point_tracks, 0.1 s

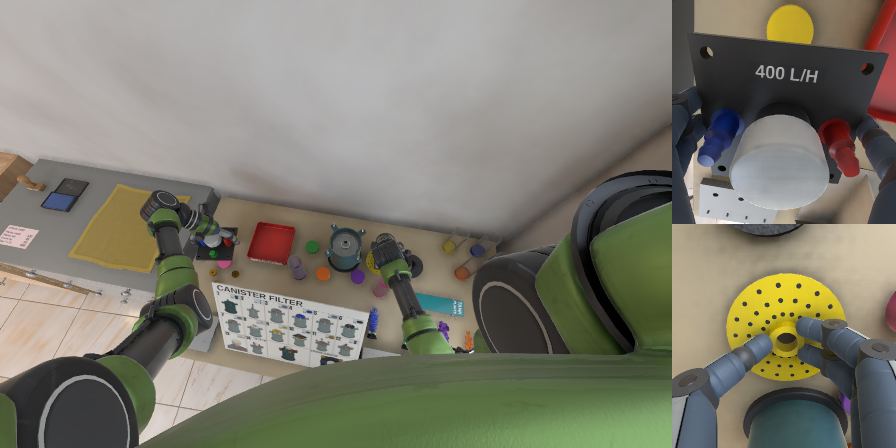R 161 129 1010, 1 45 89, -17 88 -45, 18, tips 0 -18 145, 12 17 146, -12 17 146. L -408 60 949, 0 46 89, 100 1 0, 113, tips 0 64 146, 12 -66 147, -12 -66 147. Base. Head -14 63. Camera 984, 0 -45 -89
0: (384.1, 245.8, 0.903)
1: (379.7, 253.5, 1.019)
2: (378.6, 263.2, 1.002)
3: (0.000, -0.018, 0.145)
4: (0.012, 0.017, 0.146)
5: (-0.012, 0.017, 0.146)
10: (201.4, 224.6, 0.843)
11: (235.7, 240.6, 0.949)
12: (197.0, 240.1, 0.950)
13: (0.000, 0.064, 0.146)
14: (0.012, -0.066, 0.147)
15: (-0.012, -0.066, 0.147)
base: (0.000, 0.000, 0.000)
head: (-0.250, 1.097)

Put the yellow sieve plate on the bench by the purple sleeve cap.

0: (384.0, 246.5, 0.907)
1: (379.4, 255.9, 1.019)
2: (378.7, 261.8, 1.009)
3: (0.000, -0.012, 0.143)
4: (0.012, 0.012, 0.144)
5: (-0.012, 0.013, 0.144)
10: (201.2, 224.4, 0.841)
11: (233.3, 240.4, 0.948)
12: (198.9, 240.0, 0.948)
13: (0.000, 0.021, 0.145)
14: (0.012, -0.029, 0.149)
15: (-0.012, -0.028, 0.149)
head: (-0.249, 1.097)
